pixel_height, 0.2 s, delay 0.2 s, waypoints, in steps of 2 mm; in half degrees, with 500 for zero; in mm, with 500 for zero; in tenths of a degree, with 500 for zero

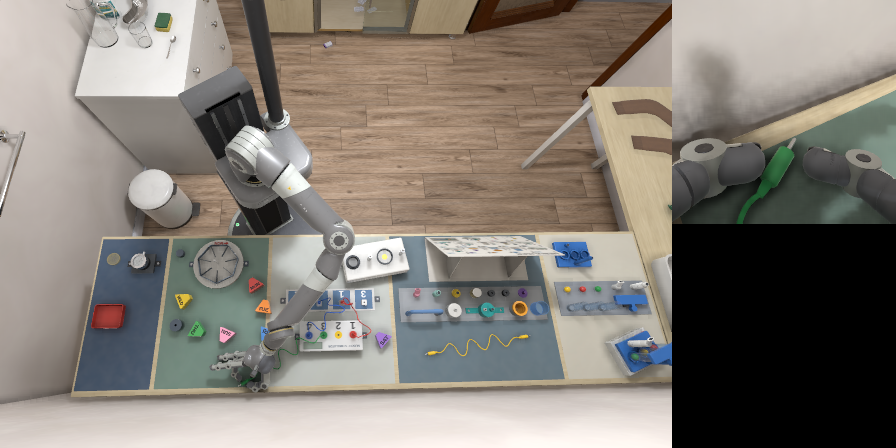R -299 1481 -113, -53 53 -66, -83 -18 52, 24, tips 0 -25 158, 30 125 157, 0 23 160, -30 125 157. Base. Camera 2279, 3 94 33, 100 -3 0

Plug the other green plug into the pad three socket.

R243382395501499499501t500500500i500499501m500501500r500498501 B500500501
